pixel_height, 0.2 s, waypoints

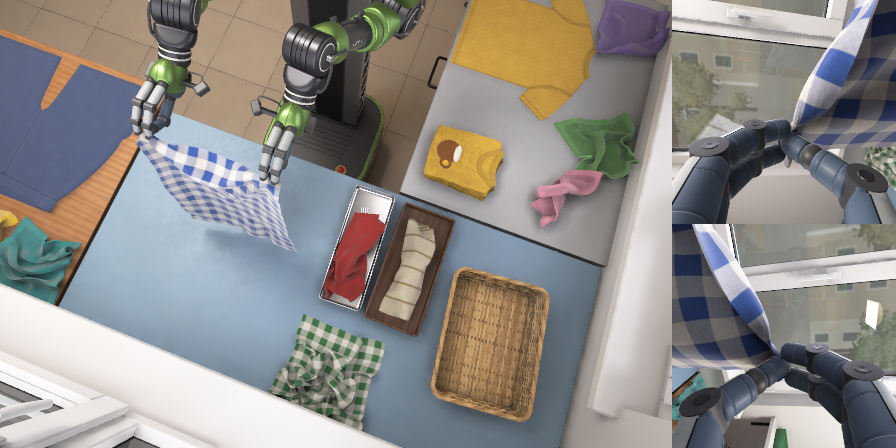R -357 770 365, -35 12 -93, -4 -99 -11, 0, tips 0 -6 143, 12 6 144, -12 7 144. L -115 768 275, -35 12 -93, 4 99 12, 0, tips 0 6 142, 12 -3 144, -12 -5 144. Base. Camera 1268, 1 97 23, 100 -1 0

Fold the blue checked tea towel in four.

R144130497t500514493i500490495m500489495 L271177499t500487493i500510495m500510495 B500500500
